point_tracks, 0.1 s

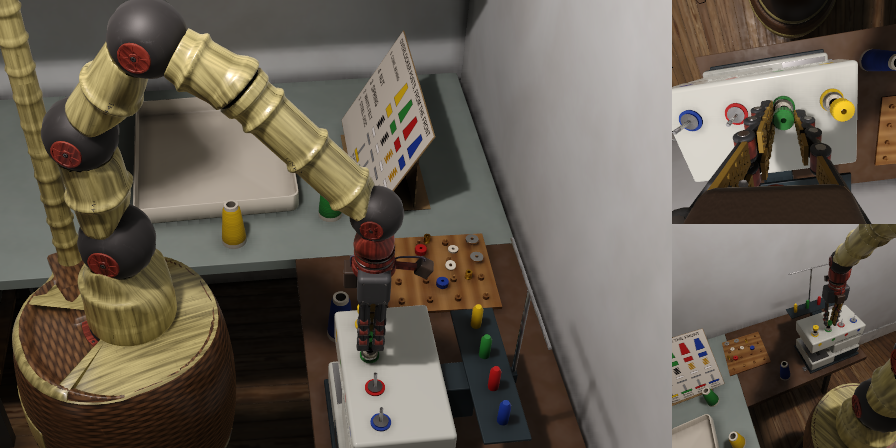R 58 184 1622, -1 72 69, 0 -69 72, 24. Base. Camera 1521, 0 -73 -69
0: (371.8, 283.8, 1.539)
1: (369.6, 342.2, 1.606)
2: (369.0, 321.9, 1.638)
base: (0.000, 0.000, 0.000)

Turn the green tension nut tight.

0: (371.8, 283.6, 1.539)
1: (369.3, 345.6, 1.600)
2: (368.6, 318.5, 1.643)
